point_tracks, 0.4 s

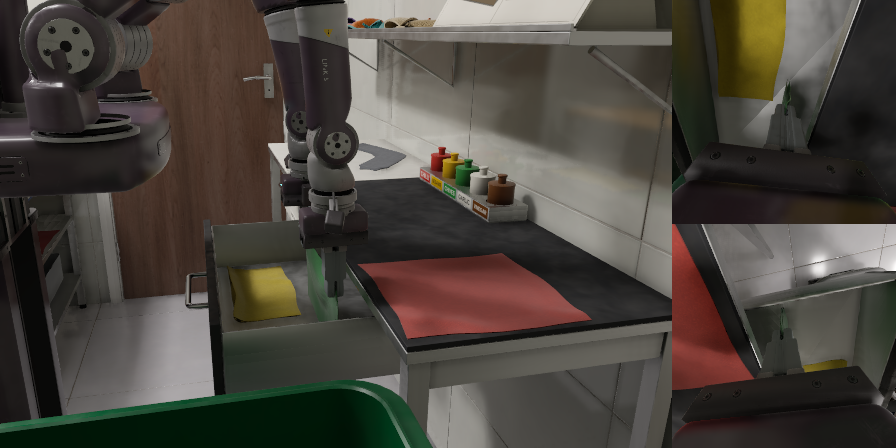R -3 95 894, 1 95 31, -98 8 -20, 3. L -52 29 1092, -1 95 31, 98 -6 20, 3. Base. Camera 1208, 0 -95 -31
0: (332.0, 210.2, 0.857)
1: (340.1, 284.8, 0.896)
2: (325.7, 286.2, 0.892)
10: (307.0, 175.8, 1.055)
11: (313.3, 238.2, 1.094)
12: (301.3, 238.9, 1.090)
base: (0.000, 0.000, 0.000)

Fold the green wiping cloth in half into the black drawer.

0: (332.3, 211.3, 0.857)
1: (340.0, 285.8, 0.896)
2: (326.3, 287.2, 0.892)
10: (307.5, 176.6, 1.055)
11: (313.6, 238.9, 1.094)
12: (302.3, 239.7, 1.090)
